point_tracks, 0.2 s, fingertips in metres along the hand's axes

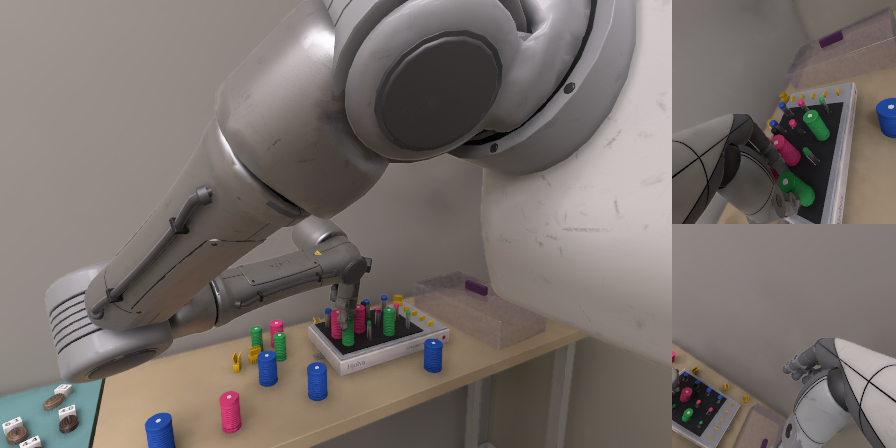R 245 -232 745, 3 98 21, -43 -18 88, 104, tips 9 -10 133, 25 112 135, 7 113 135, -11 113 131. L 25 203 792, 3 98 21, -33 21 -92, 12, tips 15 -30 134, 16 -69 135, 7 -49 68, -11 -47 60. Base. Camera 466, -2 -98 -21
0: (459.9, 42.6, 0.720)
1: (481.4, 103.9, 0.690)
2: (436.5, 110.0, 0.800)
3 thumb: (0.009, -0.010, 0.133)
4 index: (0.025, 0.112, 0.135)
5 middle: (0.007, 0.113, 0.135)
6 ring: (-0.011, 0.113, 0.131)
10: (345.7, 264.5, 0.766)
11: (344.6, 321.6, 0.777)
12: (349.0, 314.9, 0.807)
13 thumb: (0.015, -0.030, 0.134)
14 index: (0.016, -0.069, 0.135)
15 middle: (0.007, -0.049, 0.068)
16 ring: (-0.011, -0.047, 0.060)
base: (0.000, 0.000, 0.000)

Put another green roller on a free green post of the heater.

0: (459.9, 42.6, 0.720)
1: (481.5, 103.9, 0.690)
2: (436.5, 110.1, 0.800)
10: (345.9, 266.7, 0.767)
11: (344.7, 323.8, 0.778)
12: (349.2, 316.9, 0.808)
13 thumb: (0.015, -0.029, 0.134)
14 index: (0.017, -0.069, 0.135)
15 middle: (0.007, -0.048, 0.068)
